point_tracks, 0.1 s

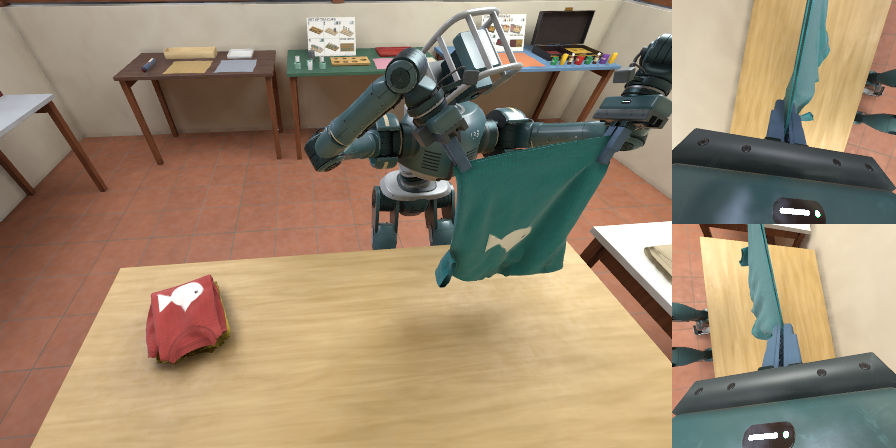R 250 -118 612, 61 72 33, 12 33 -94, 3. L 554 -139 644, -38 88 28, -12 -35 93, 3. Base. Camera 842, 1 -72 -70
0: (430.7, 112.4, 0.572)
1: (458.6, 162.4, 0.623)
2: (464.2, 164.1, 0.602)
10: (638.4, 99.0, 0.610)
11: (595.9, 155.6, 0.655)
12: (605.9, 157.2, 0.633)
base: (0.000, 0.000, 0.000)

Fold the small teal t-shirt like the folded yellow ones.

0: (429.8, 111.7, 0.572)
1: (457.6, 161.8, 0.623)
2: (463.4, 163.5, 0.601)
10: (638.2, 98.9, 0.610)
11: (596.3, 155.5, 0.653)
12: (605.1, 156.9, 0.635)
base: (-0.009, -0.014, 0.001)
